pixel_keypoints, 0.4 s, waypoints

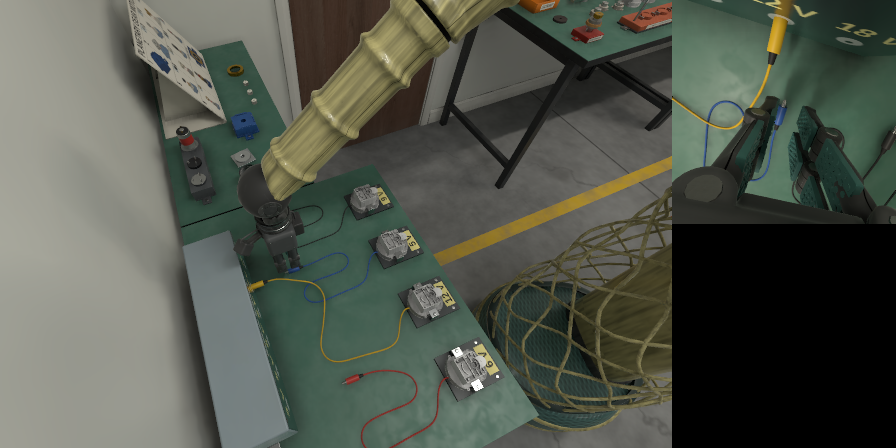R -110 73 730, 2 55 84, -37 -77 51, 22. Camera 720, -2 -55 -84

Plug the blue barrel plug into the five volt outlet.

R454512549464565543458542542
